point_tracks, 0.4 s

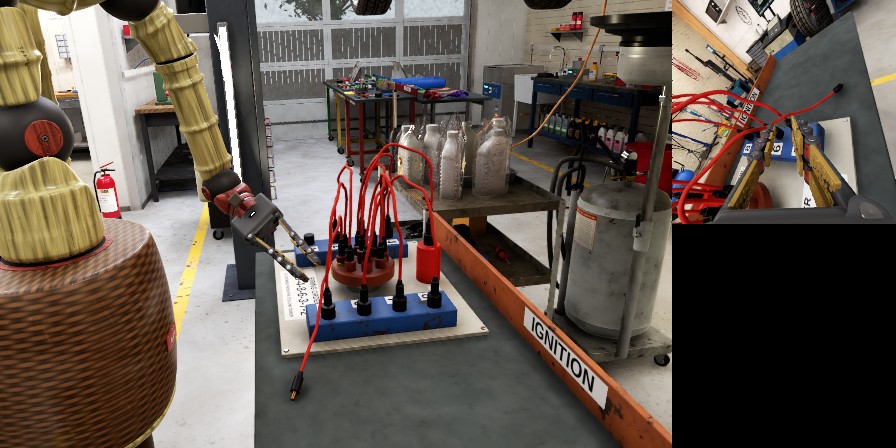R -60 78 984, 68 58 -44, -69 71 -12, 26. Base. Camera 548, -4 -94 -34
0: (265.3, 227.2, 1.037)
1: (312.0, 255.0, 0.987)
2: (295.6, 272.1, 0.981)
base: (0.000, 0.000, 0.000)

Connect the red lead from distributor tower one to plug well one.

0: (277.2, 223.9, 1.000)
1: (307.3, 267.4, 0.932)
2: (291.5, 281.3, 0.951)
